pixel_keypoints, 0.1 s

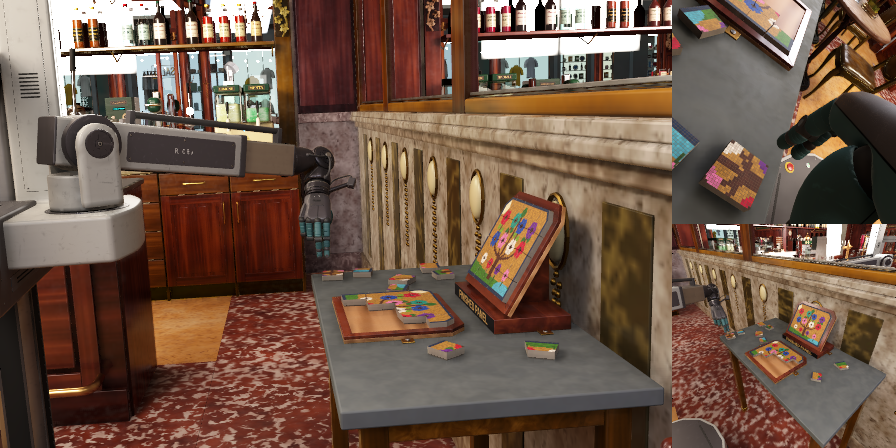R -28 61 1733, 4 98 17, -5 17 -98, 73, tips 15 3 122, 24 91 123, 7 92 123, -9 31 78, -18 32 70. Base. Camera 410, -4 -99 -16

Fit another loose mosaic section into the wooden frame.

R487466498490533496488545501t500500500i500499500m500499500r500500499l500500501 B500500500
